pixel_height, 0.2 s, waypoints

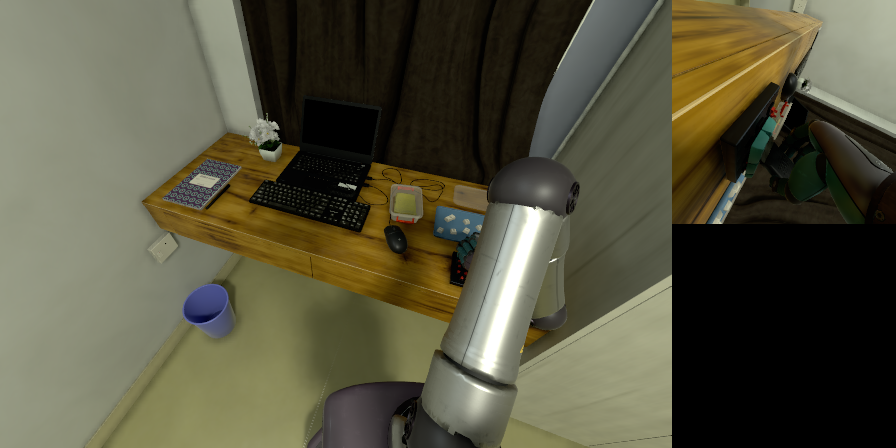R 400 628 480, 33 29 90, -94 0 35, 36, tips 15 21 124, 21 72 125, 4 72 126, -12 68 122, -28 68 110. Base. Camera 694, 0 74 68, 100 0 0

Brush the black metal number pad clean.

R478243087501500500485t502538485i499478493m500487495r500495499l500500500
